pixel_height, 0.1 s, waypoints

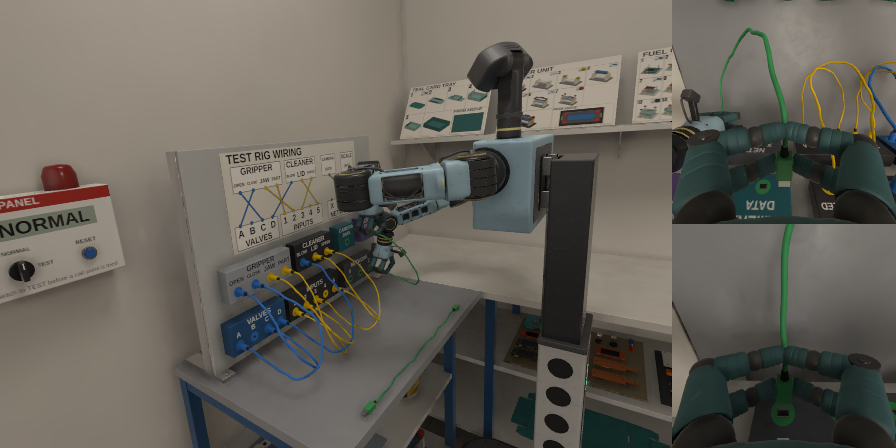R 139 540 1357, -11 99 8, -58 0 -82, 0, tips 19 -6 107, 19 5 106, -19 13 107, -19 -12 107. L 96 334 1171, 0 100 0, -60 1 -80, 0, tips 19 5 107, 19 -5 106, -19 -12 107, -19 13 107. Base. Camera 602, -2 23 97, 100 8 0

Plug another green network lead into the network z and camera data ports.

R379274062500500500500t500511491i500484484m500480482r500518483 L372237268500499500501t500488489i500516484m500519484r500480483 B500500500
